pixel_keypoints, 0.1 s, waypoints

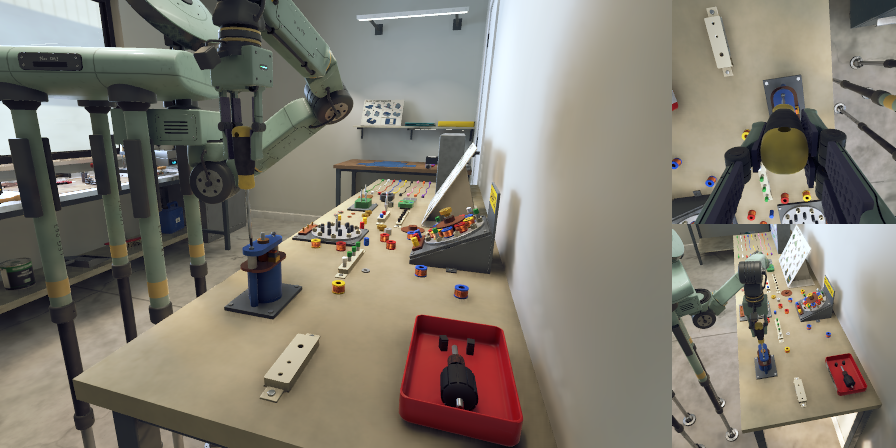R -148 -125 601, -1 96 26, -89 -13 43, 31. Base. Camera 331, 1 -96 -26

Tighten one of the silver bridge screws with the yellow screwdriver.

R405268501422385513398384489 B500500500
